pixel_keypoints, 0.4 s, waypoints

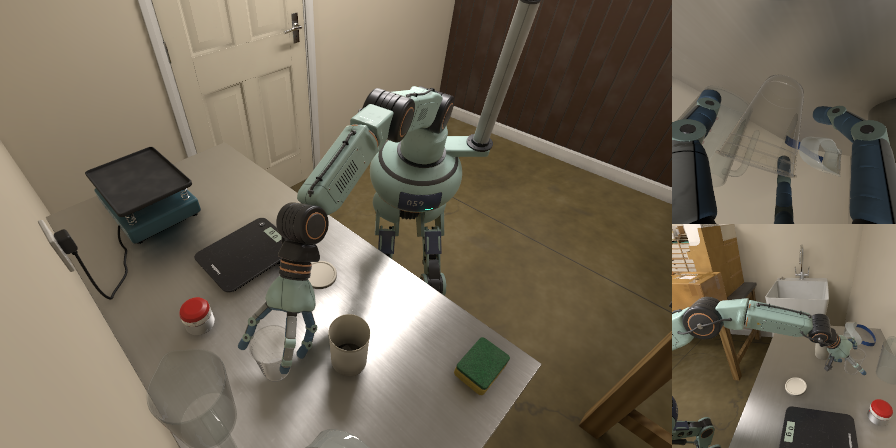R -101 246 729, -15 99 4, 95 16 -27, 102, tips 0 -83 146, 39 23 147, -42 24 147. Camera 733, -1 -74 -68

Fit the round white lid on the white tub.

R479522504433594515494625531t500499500i503502500m500500500
